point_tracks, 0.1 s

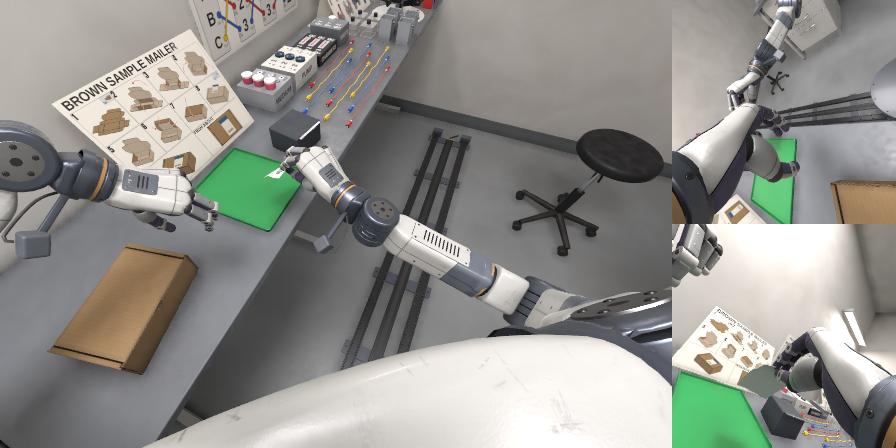R -99 -119 600, -64 -23 74, -34 -77 -54, 0, tips 15 41 124, 24 51 125, 7 51 125, -10 43 56, -22 42 50. L -259 1 500, -3 40 92, -99 13 -9, 50, tips 15 -14 125, 23 -79 125, 7 -79 125, -10 -40 66, -21 -39 59. Base. Head -19 55. Camera 613, 0 -58 -82
0: (322.5, 171.8, 0.512)
1: (290.1, 170.5, 0.606)
2: (286.1, 162.2, 0.595)
3: (0.015, 0.041, 0.124)
4: (0.024, 0.051, 0.125)
5: (0.007, 0.051, 0.125)
6: (-0.010, 0.043, 0.056)
7: (-0.022, 0.042, 0.050)
10: (149.1, 188.6, 0.390)
11: (167.2, 226.1, 0.497)
12: (208.5, 220.8, 0.503)
13: (0.015, -0.014, 0.125)
14: (0.023, -0.079, 0.125)
15: (0.007, -0.079, 0.125)
16: (-0.010, -0.040, 0.066)
17: (-0.021, -0.039, 0.059)
base: (0.000, 0.000, 0.000)
head: (-0.323, 0.957)

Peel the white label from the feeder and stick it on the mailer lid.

0: (322.5, 171.9, 0.512)
1: (290.2, 170.5, 0.605)
2: (286.1, 162.2, 0.595)
3: (0.017, 0.055, 0.117)
4: (0.021, 0.042, 0.121)
5: (0.006, 0.044, 0.122)
6: (-0.010, 0.042, 0.056)
7: (-0.021, 0.041, 0.051)
10: (149.3, 188.6, 0.390)
11: (167.4, 226.1, 0.497)
12: (208.6, 220.8, 0.503)
13: (0.015, -0.014, 0.124)
16: (-0.010, -0.040, 0.065)
base: (-0.043, 0.041, -0.034)
